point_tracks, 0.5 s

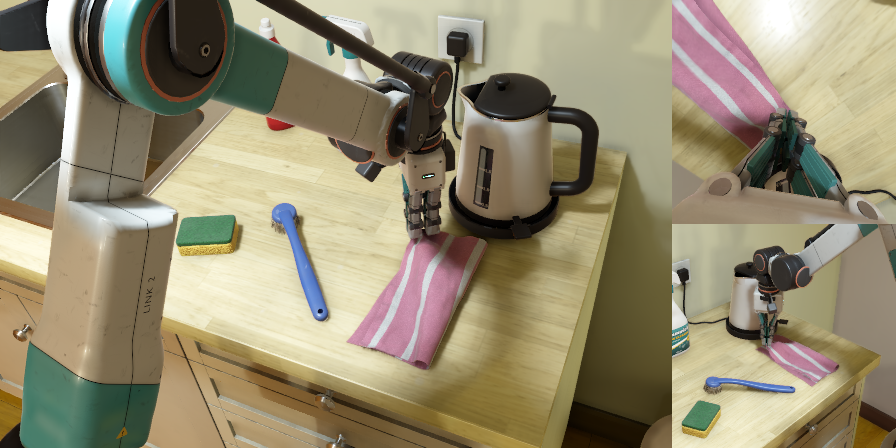R 134 -2 1079, 11 72 68, -17 -66 73, 3. Camera 1722, -11 -72 -68
0: (419.3, 161.4, 0.997)
1: (423.5, 226.9, 1.071)
2: (419.7, 217.2, 1.088)

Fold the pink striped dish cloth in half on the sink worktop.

0: (420.4, 163.9, 1.011)
1: (424.6, 229.0, 1.083)
2: (420.6, 218.2, 1.102)
